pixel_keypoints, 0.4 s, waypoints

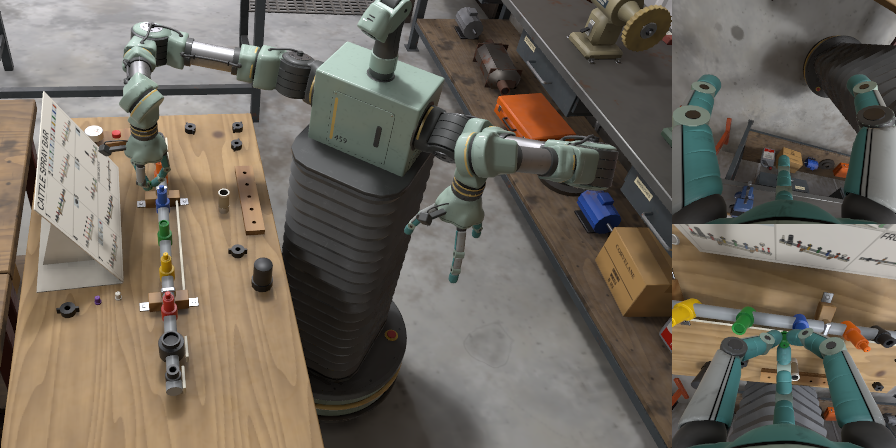R -451 -100 1597, -13 70 70, 15 -69 71, 7, tips 0 -11 146, 10 6 146, -10 6 146. L 223 43 1337, -13 70 70, -88 -40 24, 142, tips 0 82 147, 71 -41 147, -71 -41 147. Base. Camera 2154, 13 -70 -70

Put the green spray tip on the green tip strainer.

R325425485326485487329477484t500509496i489493494m510494494 L624466500573506500646555500 B500500501
